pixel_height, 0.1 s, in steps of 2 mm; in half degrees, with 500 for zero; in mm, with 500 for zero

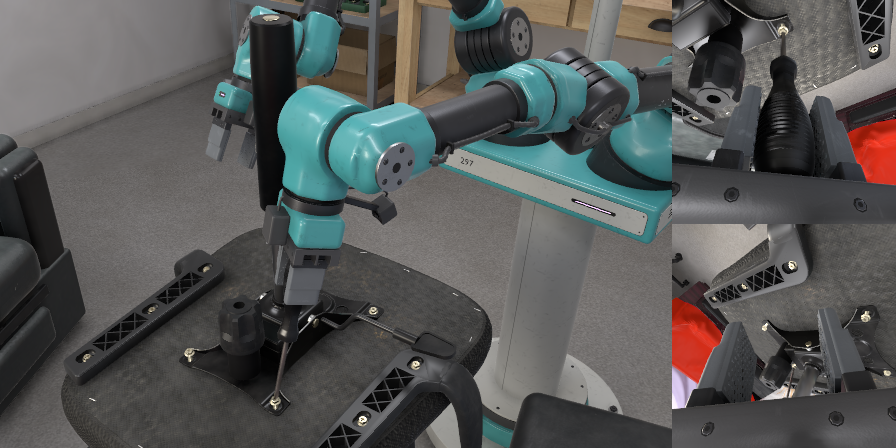R -166 477 973, -33 88 -35, 73 47 49, 49. L -46 481 639, -19 97 -15, 31 -9 -95, 34. Camera 1450, 0 53 85, 100 0 0

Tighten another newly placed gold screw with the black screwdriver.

R230154486 L295286483500498500467
